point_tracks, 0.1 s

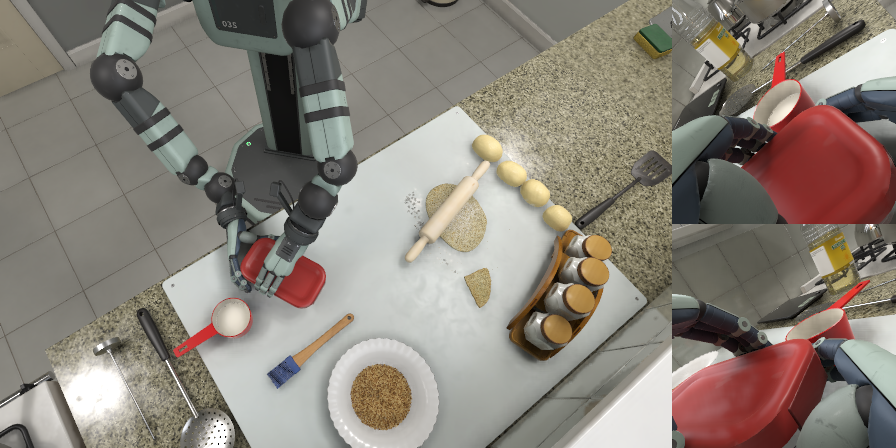R -149 85 873, 86 52 1, -48 80 -36, 81, tips 13 -23 96, 18 101 97, 3 102 98, -11 102 95. L -126 87 849, -21 36 91, 48 -77 41, 81, tips 13 11 103, 18 -95 101, 4 -94 104, -10 -94 100. Camera 1781, 3 -38 -92
0: (216.0, 233.9, 0.871)
1: (277.3, 243.5, 0.891)
2: (251.7, 283.3, 0.855)
3: (0.013, -0.023, 0.096)
4: (0.018, 0.101, 0.097)
5: (0.003, 0.102, 0.098)
6: (-0.011, 0.102, 0.095)
10: (279.1, 247.7, 0.740)
11: (286.8, 245.8, 0.870)
12: (260.5, 285.7, 0.829)
13: (0.013, 0.011, 0.103)
14: (0.018, -0.095, 0.101)
15: (0.004, -0.094, 0.104)
16: (-0.010, -0.094, 0.100)

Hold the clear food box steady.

0: (217.7, 234.9, 0.871)
1: (278.9, 244.6, 0.891)
2: (253.4, 284.4, 0.855)
6: (-0.011, 0.103, 0.095)
10: (279.3, 247.8, 0.741)
11: (286.6, 246.7, 0.870)
12: (261.0, 285.3, 0.830)
13: (0.006, -0.021, 0.104)
14: (0.017, -0.069, 0.106)
15: (0.005, -0.076, 0.106)
16: (-0.009, -0.081, 0.103)
